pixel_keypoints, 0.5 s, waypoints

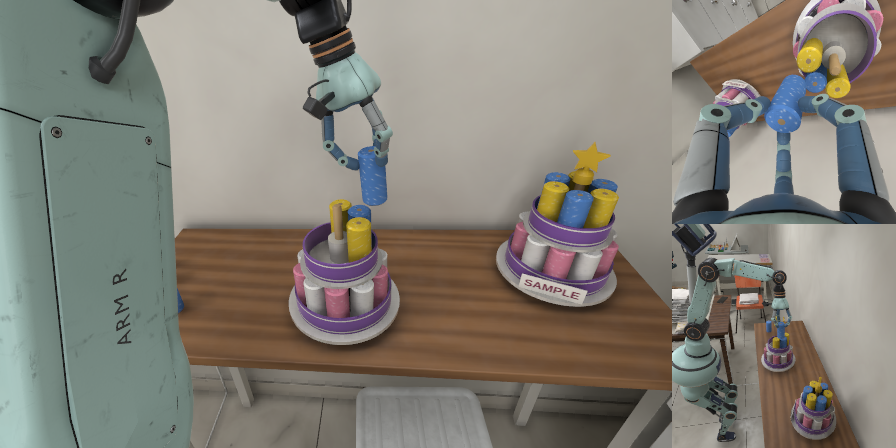R 54 -107 565, 36 80 49, -49 -29 82, 36, tips 0 -26 146, 23 13 146, -23 13 146. Base. Camera 559, -7 -83 -55

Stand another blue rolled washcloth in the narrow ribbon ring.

R444271534482383548470380522t500514494i481491490m519490491 B500500500
